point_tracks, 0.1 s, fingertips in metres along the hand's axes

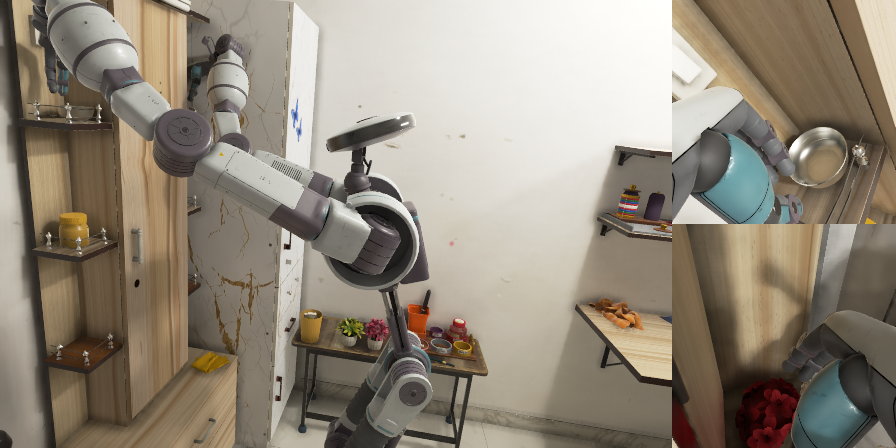R -581 -487 1625, -42 90 -10, -74 -28 61, 104, tips 21 -4 153, 30 120 155, 6 120 155. L -698 -349 1093, -15 93 33, 61 35 -71, 22, tips 22 -37 153, 29 -79 155, 6 -79 155. Base. Camera 1629, 8 -96 -26
0: (195.6, 66.6, 1.637)
1: (190.1, 95.7, 1.588)
2: (172.8, 92.5, 1.663)
3 thumb: (0.021, -0.004, 0.153)
4 index: (0.030, 0.120, 0.155)
5 middle: (0.006, 0.120, 0.155)
10: (57.3, 34.8, 1.054)
11: (61.6, 86.6, 1.078)
12: (59.2, 84.7, 1.108)
13 thumb: (0.022, -0.037, 0.153)
14 index: (0.029, -0.079, 0.155)
15 middle: (0.006, -0.079, 0.155)
base: (0.000, 0.000, 0.000)

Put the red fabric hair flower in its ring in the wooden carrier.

0: (195.9, 66.9, 1.637)
1: (189.1, 96.0, 1.588)
2: (172.4, 92.0, 1.663)
3 thumb: (0.022, -0.003, 0.153)
10: (59.1, 35.5, 1.057)
11: (62.2, 87.1, 1.080)
12: (60.2, 85.1, 1.110)
14 index: (0.029, -0.079, 0.154)
15 middle: (0.006, -0.078, 0.154)
